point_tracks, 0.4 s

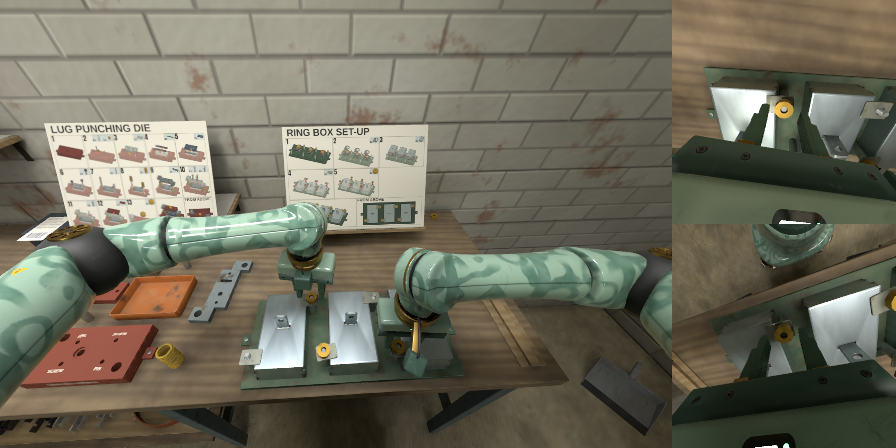R 127 232 452, 0 76 65, -100 -3 3, 40. L -59 160 534, 0 76 65, 99 7 -9, 40. Base. Camera 572, 0 -76 -65
0: (412.9, 309.7, 0.374)
1: (414.8, 341.3, 0.452)
2: (384.1, 340.0, 0.453)
10: (305.3, 257.7, 0.456)
11: (322.5, 293.1, 0.531)
12: (297.0, 290.5, 0.537)
base: (0.000, 0.000, 0.000)

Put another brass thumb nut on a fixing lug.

0: (452.5, 284.1, 0.362)
1: (448.3, 320.2, 0.440)
2: (417.6, 322.7, 0.438)
10: (275.4, 248.6, 0.406)
11: (298.3, 285.7, 0.489)
12: (269.6, 287.2, 0.485)
